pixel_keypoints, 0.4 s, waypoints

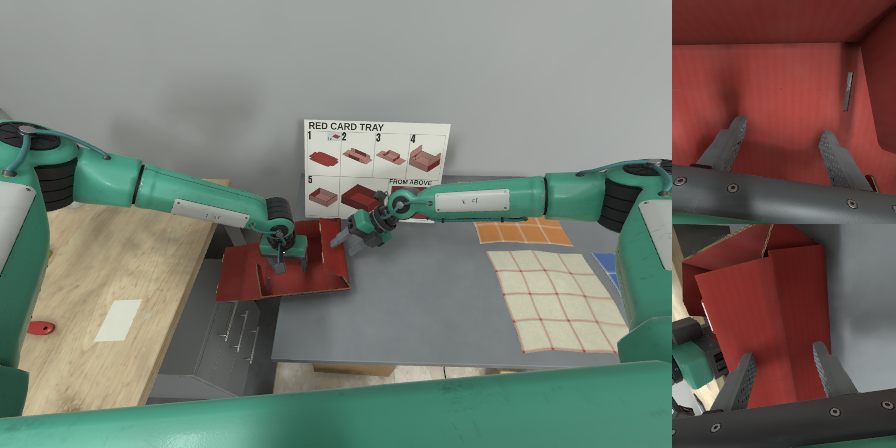R 21 62 718, -68 53 51, 73 36 58, 58. L -131 118 748, 0 63 77, -100 -7 6, 75. Base. Head -4 50. Camera 1527, 0 -64 -77

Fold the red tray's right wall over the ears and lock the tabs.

R546500512498522492519540505 L446527509436561507472566507
